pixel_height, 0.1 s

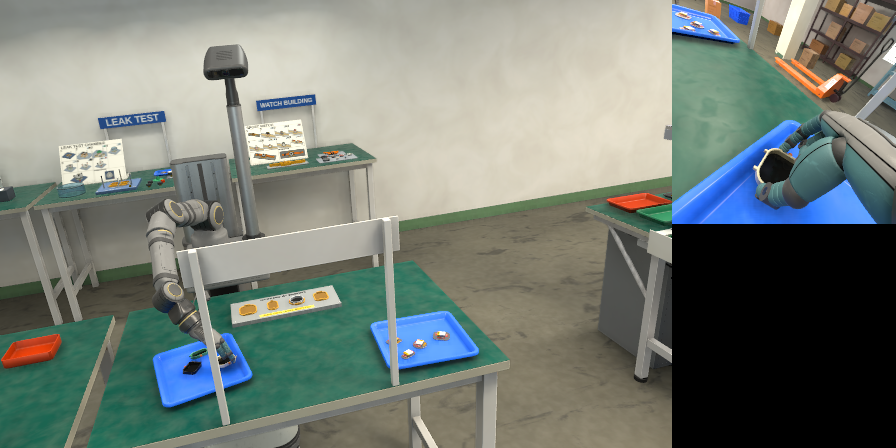R -349 743 1104, 31 93 22, 64 -3 -77, 27, tips 13 12 104, 13 65 105, 5 37 57. Base. Camera 777, -3 34 94, 100 9 0

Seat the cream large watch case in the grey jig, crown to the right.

R228338061500534500486t501512498i501488498m500500498 B500500500
